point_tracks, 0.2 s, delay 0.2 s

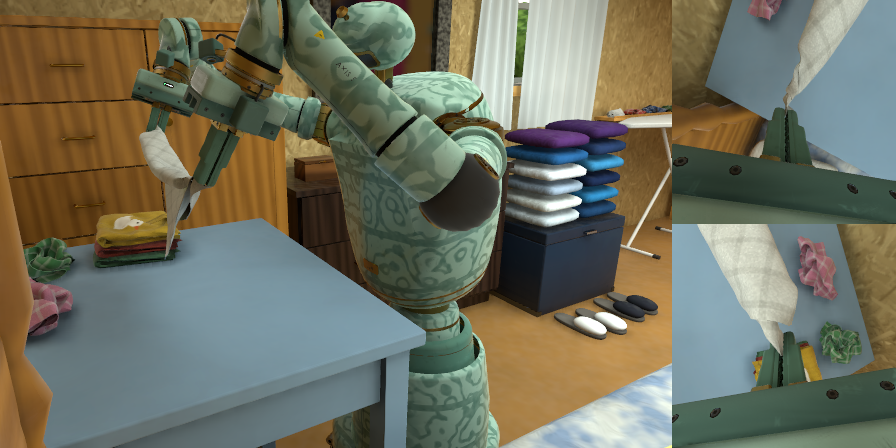R -341 -152 925, -21 97 -14, -88 -25 -40, 2. L -162 -63 626, -46 84 28, 71 16 69, 2. Base. Camera 1204, -1 -95 -30
0: (167.8, 81.2, 0.942)
1: (157.3, 143.0, 0.930)
2: (145.1, 139.3, 0.921)
10: (245.0, 85.1, 0.592)
11: (213.3, 175.0, 0.633)
12: (197.9, 171.0, 0.618)
base: (0.000, 0.000, 0.000)

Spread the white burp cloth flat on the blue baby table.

0: (186.5, 98.6, 0.958)
1: (180.9, 160.5, 0.950)
2: (168.9, 157.7, 0.941)
10: (270.8, 113.7, 0.607)
11: (243.8, 200.6, 0.652)
12: (230.5, 198.6, 0.638)
